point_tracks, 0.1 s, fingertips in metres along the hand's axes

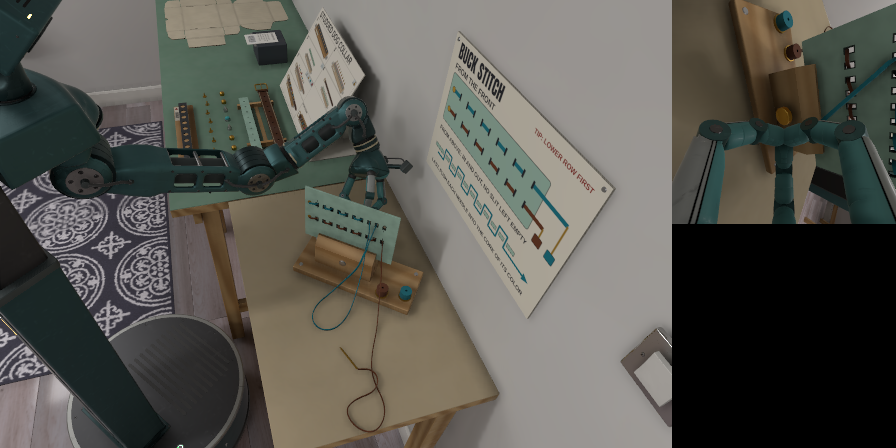R 65 -20 1089, -12 99 -6, -79 -13 -60, 0, tips 0 -7 136, 6 3 136, -9 5 136. Base. Camera 889, 4 -67 -74
0: (368.2, 164.4, 1.096)
1: (365.7, 215.1, 1.095)
2: (359.2, 213.9, 1.083)
3 thumb: (0.000, -0.007, 0.136)
4 index: (0.006, 0.003, 0.136)
5 middle: (-0.009, 0.005, 0.136)
base: (0.000, 0.000, 0.000)

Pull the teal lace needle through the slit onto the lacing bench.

0: (364.5, 161.6, 1.107)
1: (362.7, 211.5, 1.126)
2: (356.4, 211.3, 1.114)
3 thumb: (0.000, 0.004, 0.127)
4 index: (-0.008, -0.005, 0.122)
5 middle: (0.007, -0.004, 0.122)
